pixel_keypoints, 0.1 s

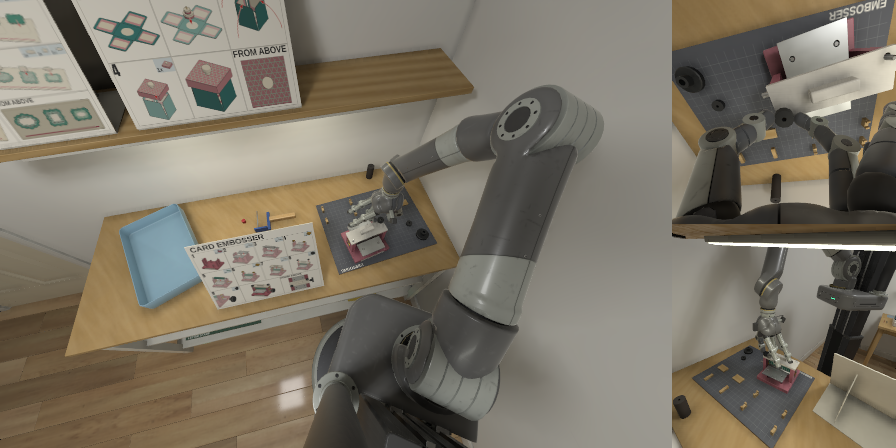R 183 -23 972, -1 49 87, -100 4 -3, 26, tips 0 -25 176, 30 125 157, 0 24 178, -30 124 157. Base. Head 20 61. Camera 978, 0 -49 -87

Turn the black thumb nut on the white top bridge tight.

R549465500547490500539491501t500503499i500500500m500496499r500500500
